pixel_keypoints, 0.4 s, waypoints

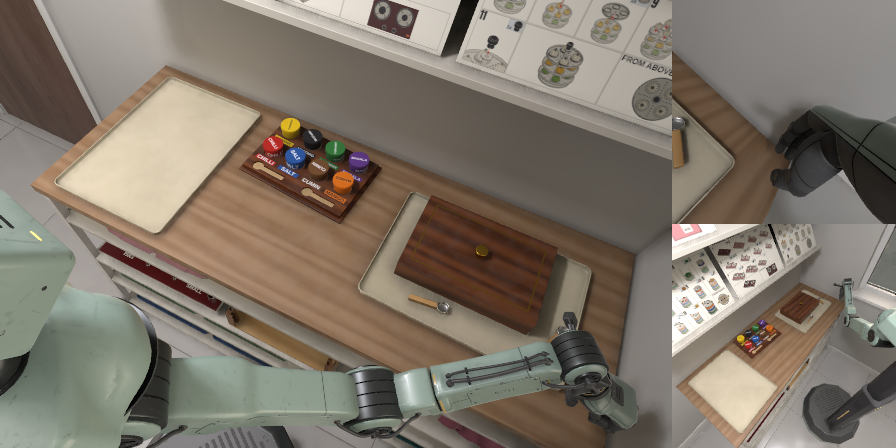R 494 359 933, -6 55 83, 95 29 -12, 26, tips 19 34 148, 31 78 150, 8 79 150, -13 48 79. Base. Camera 1075, 5 -55 -83

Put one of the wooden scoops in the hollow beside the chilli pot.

R779744498732762499758774498t501500500i500500500m500501499r500500500 B561501519
